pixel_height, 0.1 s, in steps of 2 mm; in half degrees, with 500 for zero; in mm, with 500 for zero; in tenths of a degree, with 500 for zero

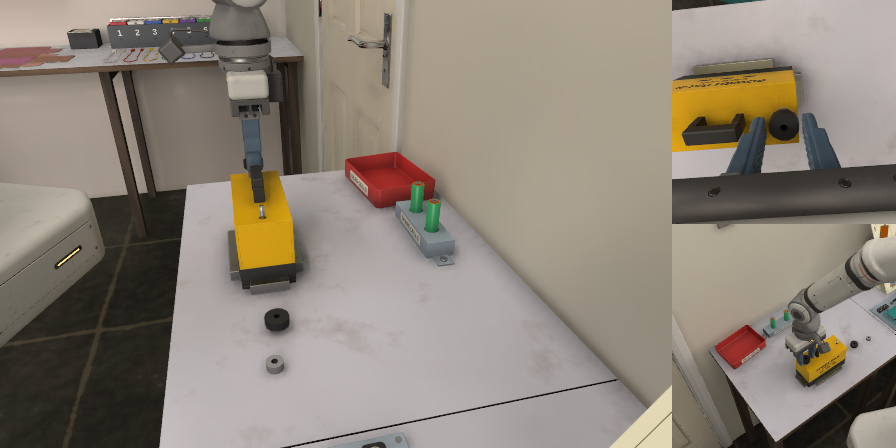R -117 242 631, 0 100 0, -22 0 98, 33. Base. Camera 1182, 0 49 87, 100 1 0

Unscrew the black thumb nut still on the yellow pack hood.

R252156470500544500500 B500500500
